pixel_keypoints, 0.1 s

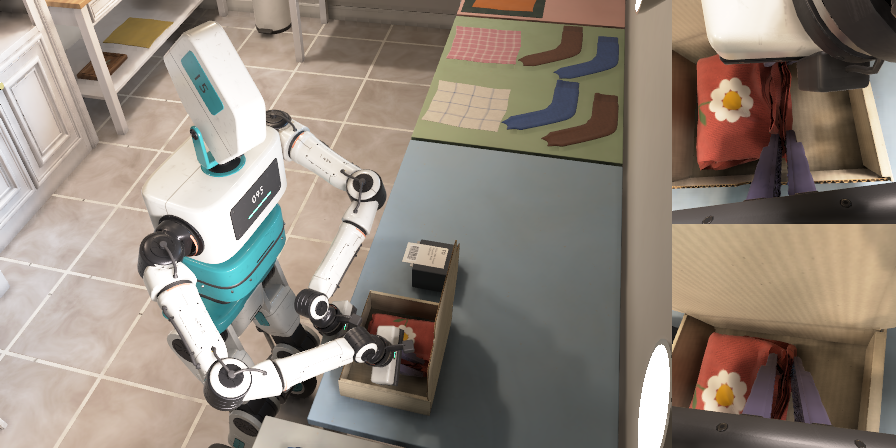R 199 350 1662, 57 35 74, -15 93 -32, 19. L 80 327 1693, 52 57 64, -23 81 -53, 8. Base. Camera 1452, -7 -72 -69

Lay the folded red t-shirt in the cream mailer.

R555698499581699500579728498 L506662499528710495533682503 B500500500
